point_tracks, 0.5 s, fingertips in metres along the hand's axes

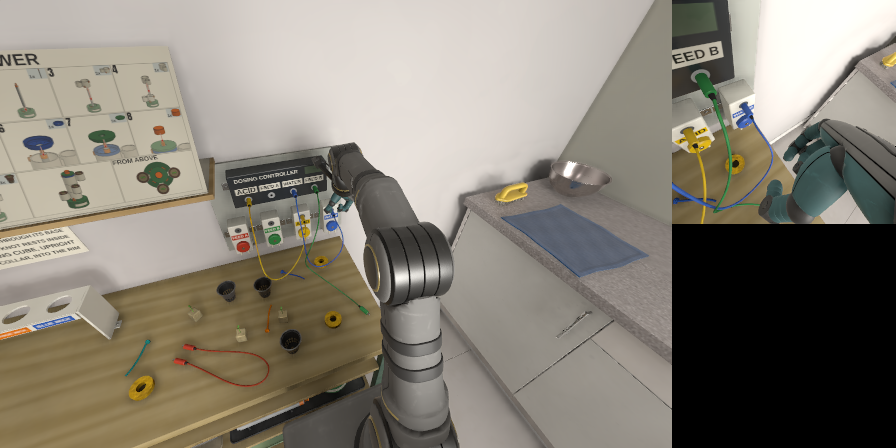R -7 -32 730, -49 68 55, 68 -10 73, 15, tips 14 20 91, 15 59 91, 5 37 62. Base. Head -20 40. Camera 744, 0 -77 -64
0: (354.6, 180.1, 0.664)
1: (328.4, 212.5, 0.717)
2: (336.7, 211.7, 0.743)
3 thumb: (0.014, 0.020, 0.091)
4 index: (0.015, 0.059, 0.091)
5 middle: (0.005, 0.037, 0.062)
base: (0.000, 0.000, 0.000)
head: (-0.350, 0.697)

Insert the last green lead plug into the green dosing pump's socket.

0: (352.2, 192.1, 0.712)
1: (337.8, 232.4, 0.719)
2: (340.4, 230.4, 0.753)
3 thumb: (0.014, 0.019, 0.090)
4 index: (0.015, 0.060, 0.091)
5 middle: (0.005, 0.037, 0.061)
